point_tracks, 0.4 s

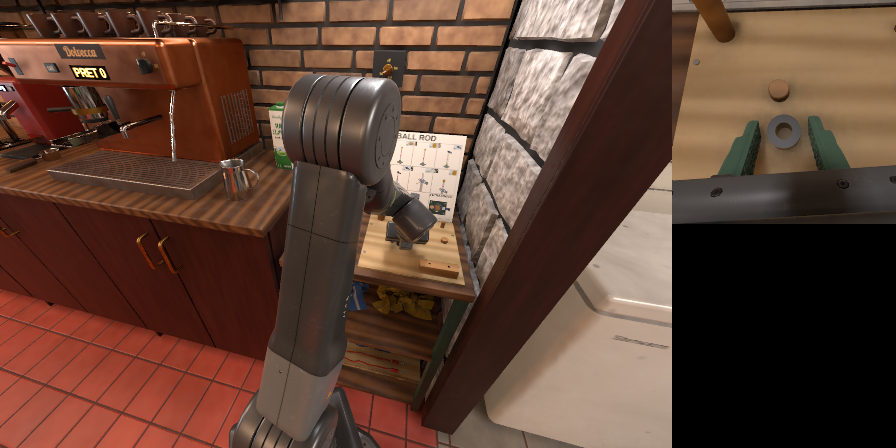R 206 50 805, 11 25 96, 99 9 -13, 45. Base. Camera 530, 0 -81 -59
0: (407.0, 230.2, 0.690)
1: (390.2, 237.8, 0.809)
2: (411.5, 240.0, 0.801)
base: (0.000, 0.000, 0.000)

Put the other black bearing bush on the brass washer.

0: (407.0, 230.6, 0.690)
1: (397.5, 238.8, 0.807)
2: (404.1, 239.5, 0.804)
